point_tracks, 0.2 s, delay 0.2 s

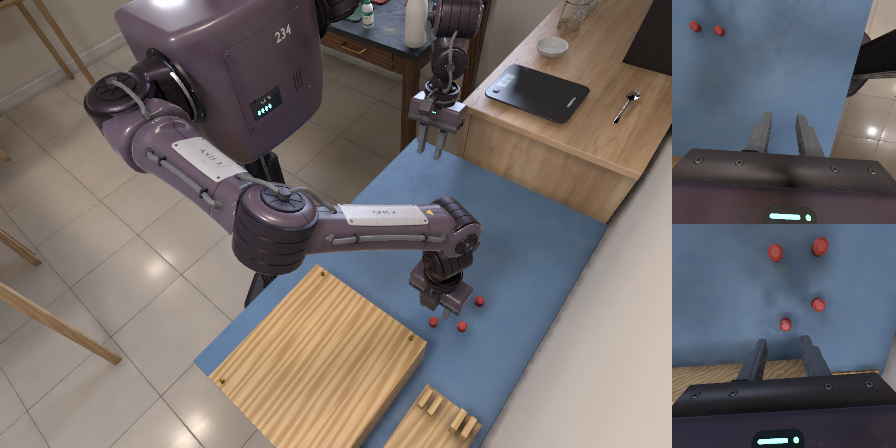R 209 175 856, 10 59 80, 76 48 -44, 42. L 213 -167 926, -2 72 69, -81 -42 41, 30. Base. Camera 901, -10 -59 -80
0: (440.4, 279.1, 0.759)
1: (421.7, 298.0, 0.869)
2: (447.1, 314.7, 0.842)
10: (438.6, 100.4, 0.843)
11: (418.7, 145.7, 0.936)
12: (438.5, 153.2, 0.915)
base: (0.000, 0.000, 0.000)

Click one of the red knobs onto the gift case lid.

0: (439.1, 286.8, 0.785)
1: (421.3, 304.3, 0.895)
2: (445.9, 320.7, 0.868)
10: (438.7, 100.4, 0.843)
11: (418.8, 145.6, 0.936)
12: (438.6, 153.1, 0.916)
